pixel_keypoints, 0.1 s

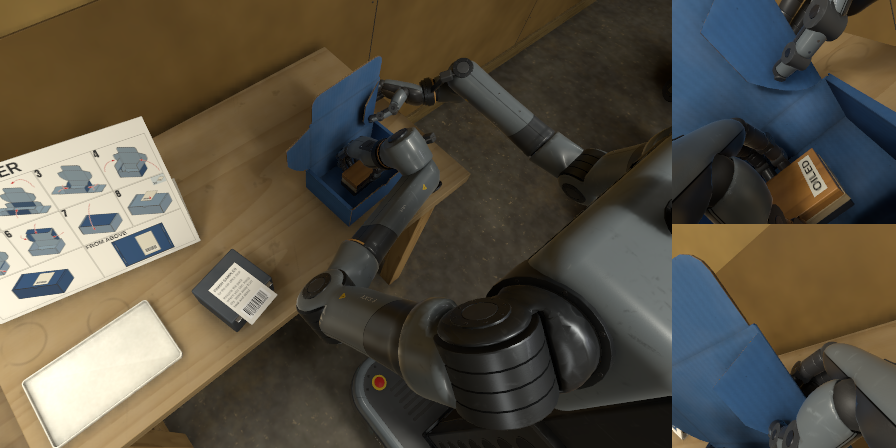R 79 -258 1010, -69 73 -1, -70 -65 30, 13, tips 18 38 120, 25 65 123, 6 69 123, -14 68 121. L 67 -133 1031, -6 46 89, 69 66 -30, 44, tips 16 -18 123, 26 -79 125, 6 -79 124, -15 -79 121. Base. Camera 1694, 5 -47 -88

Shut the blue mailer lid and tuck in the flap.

R563284500532341502526334498t501509497i499492498m500495499r500496500 L531373505533429507519410503t503476495i499513498m500505499r500503500 B500500500
